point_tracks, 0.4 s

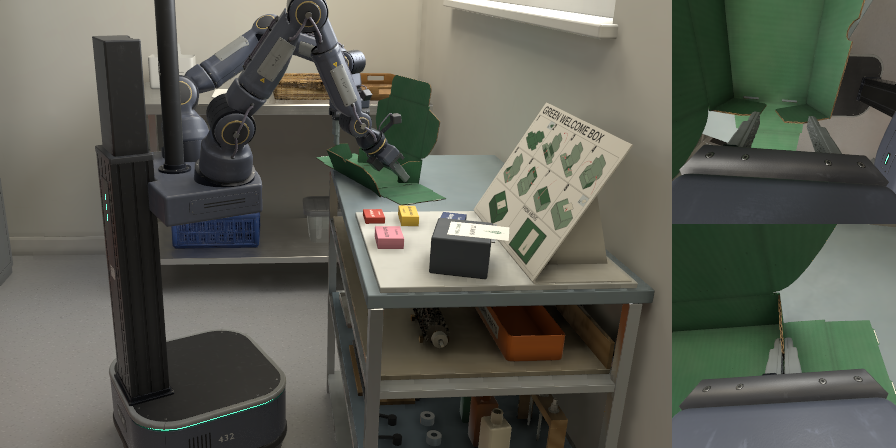R 184 -131 1931, 60 58 54, 45 31 -84, 2. L 37 -250 2087, -2 94 34, -90 13 -42, 68. Base. Camera 554, 2 -94 -34
0: (377.3, 147.0, 1.866)
1: (400.2, 174.2, 1.940)
2: (404.5, 176.2, 1.922)
10: (348.6, 97.7, 2.046)
11: (334.1, 139.6, 2.069)
12: (360.9, 137.1, 2.105)
base: (0.000, 0.000, 0.000)

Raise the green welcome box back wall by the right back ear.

0: (378.5, 148.8, 1.869)
1: (400.6, 177.1, 1.942)
2: (404.5, 179.0, 1.925)
10: (355.3, 101.3, 2.059)
11: (340.9, 142.9, 2.081)
12: (367.3, 140.3, 2.118)
